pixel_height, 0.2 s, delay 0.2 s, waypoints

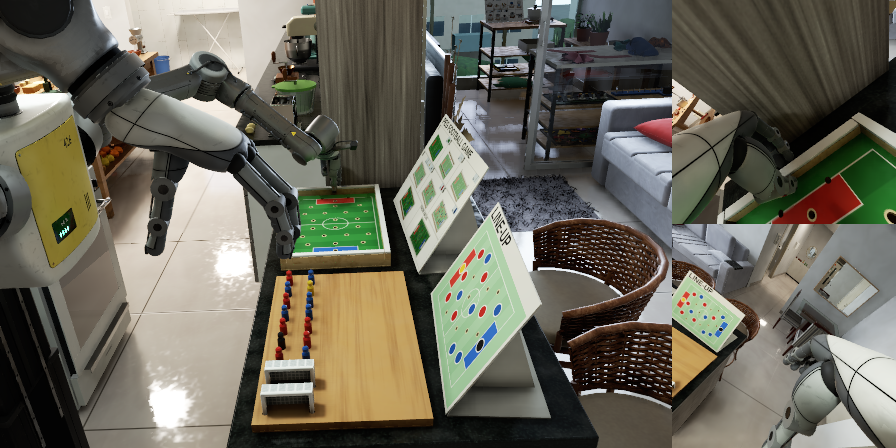R -120 247 471, 0 100 0, 100 0 0, 104, tips 9 -10 133, 25 112 135, 7 113 135, -11 113 131. L -35 680 1608, 2 100 0, -5 0 -100, 21, tips 15 -32 135, 26 -69 135, 7 -69 136, -10 -43 71. Base. Camera 730, -2 45 89, 100 5 0

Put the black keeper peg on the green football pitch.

R219235484500500500500 L333176100500512500499t500501499i500499500m500499500r500500500 B500500500
